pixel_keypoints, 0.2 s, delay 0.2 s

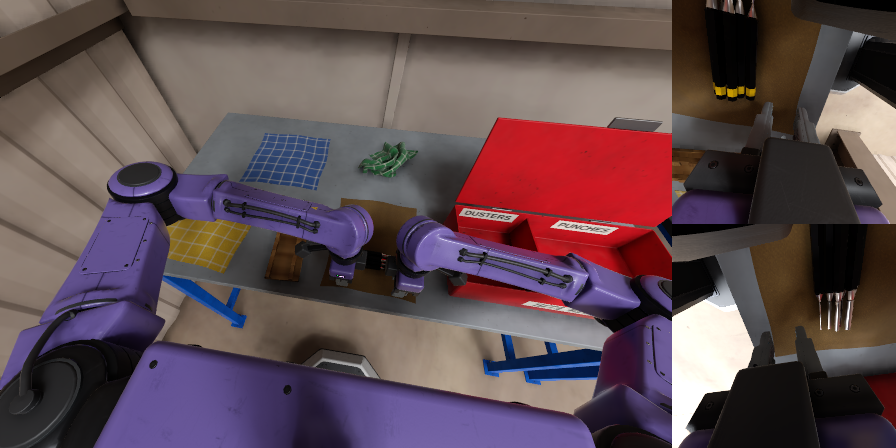R 151 148 579, 0 56 83, 18 -81 55, 30. L 19 125 593, 0 56 83, -19 82 -55, 30. Base. Head 9 56. Camera 601, 0 -56 -83

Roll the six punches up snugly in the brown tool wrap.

R574559503561605502561576502 L508542503505589502508561502 B500500500 E500499
